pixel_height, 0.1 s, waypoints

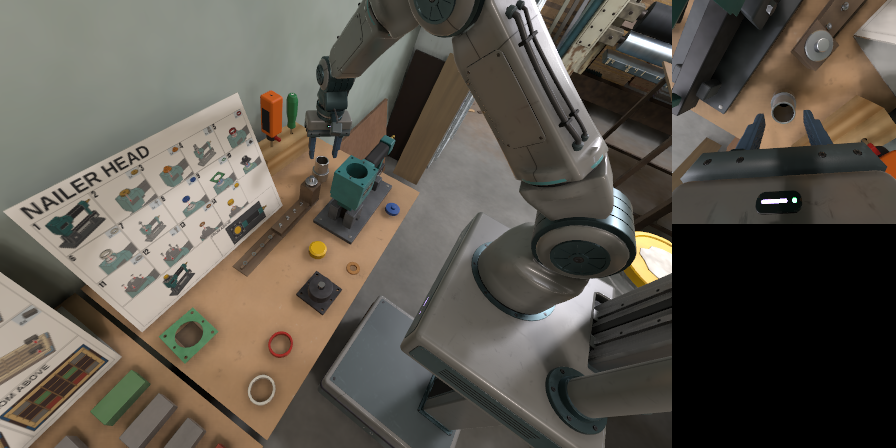R 53 557 657, 0 100 0, -97 0 -23, 55. Base. Camera 650, 13 79 59, 99 -16 0

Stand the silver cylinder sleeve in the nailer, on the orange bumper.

R322155083500499499500 B500500500
